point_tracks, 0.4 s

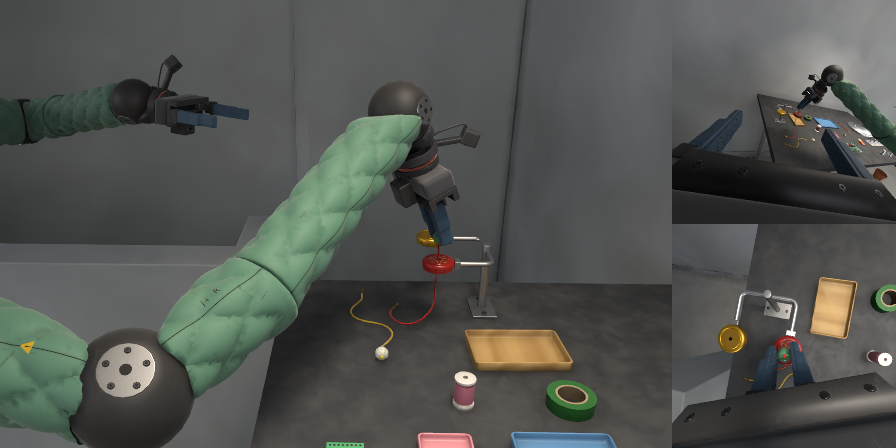R 160 14 971, 35 80 48, 37 36 -86, 19. L -203 -198 1178, 93 20 -30, -35 26 -90, 110. Camera 1358, 0 -93 -38
0: (417.2, 165.9, 0.912)
1: (433.3, 227.5, 0.987)
2: (446.2, 236.8, 0.954)
10: (171.0, 107.2, 1.214)
11: (207.6, 120.6, 1.119)
12: (242.8, 112.8, 1.236)

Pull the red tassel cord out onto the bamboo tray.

0: (418.6, 117.9, 0.885)
1: (439.8, 186.4, 0.951)
2: (446.7, 190.5, 0.934)
10: (170.9, 107.2, 1.214)
11: (207.5, 120.6, 1.119)
12: (242.7, 112.8, 1.236)
